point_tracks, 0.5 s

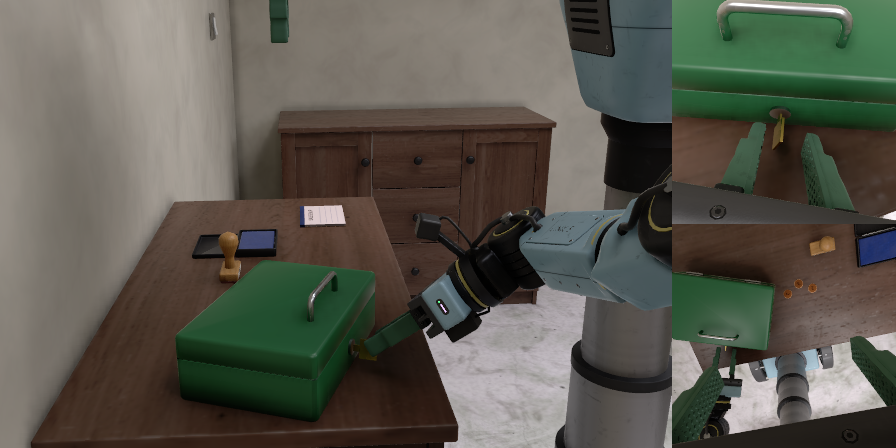R -73 -253 922, 1 95 31, -5 -31 95, 110. L 56 139 848, -75 54 38, 37 -14 92, 33. Camera 1287, -1 -95 -31
0: (276.0, -69.1, 0.885)
1: (278.1, 32.2, 0.861)
2: (280.5, 27.5, 0.984)
10: (462.6, 287.9, 0.802)
11: (387.7, 332.2, 0.872)
12: (374.1, 344.8, 0.823)

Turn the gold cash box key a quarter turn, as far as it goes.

0: (276.1, -69.1, 0.885)
1: (278.2, 32.3, 0.861)
2: (280.5, 27.5, 0.984)
10: (467.9, 247.2, 0.783)
11: (423.2, 321.3, 0.865)
12: (363.7, 296.8, 0.805)
